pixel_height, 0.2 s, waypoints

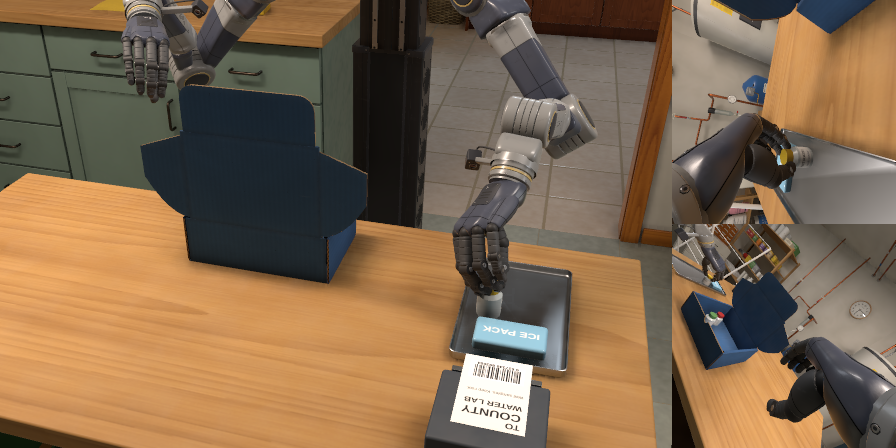R -311 441 1218, -1 88 -47, 31 -44 -84, 58, tips 15 11 124, 21 83 125, 4 84 125, -12 84 122, -27 86 109. L 209 591 858, 20 88 -43, 85 7 53, 18, tips 15 -31 124, 21 -64 126, 4 -64 125, -13 -59 121, -28 -60 109. Base. Camera 644, 0 50 87, 100 1 0

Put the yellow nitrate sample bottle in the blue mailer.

R155091203500500500499t500500500i500500500m500500500r500500500 L489279057500500500485t501491498i500507498m500504498r500502500l500500500 B500500500
